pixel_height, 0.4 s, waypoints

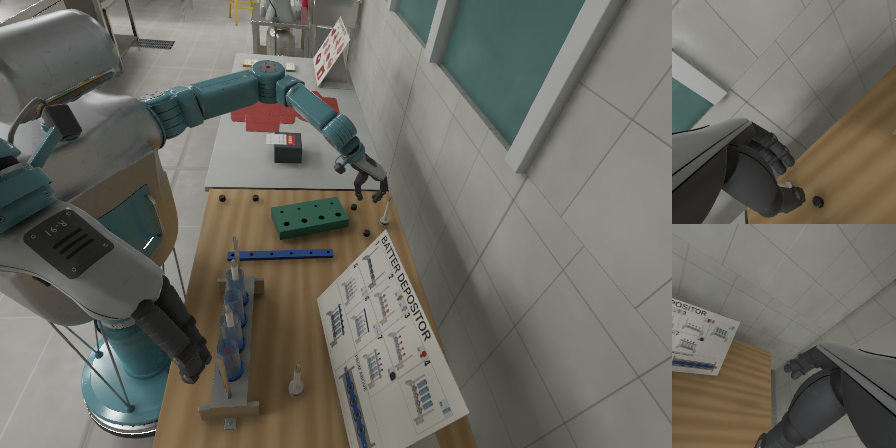R -141 314 169, 0 100 0, 91 0 -41, 96, tips 15 -12 123, 21 106 124, 4 106 125. L 163 647 804, 0 100 1, -100 0 -8, 27, tips 15 -26 124, 23 -68 125, 6 -68 125. Base. Camera 856, 8 69 72, 99 -11 0

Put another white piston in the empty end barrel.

R143331543 L392190147499497500501t500499500i500500500m500500500 B500500500
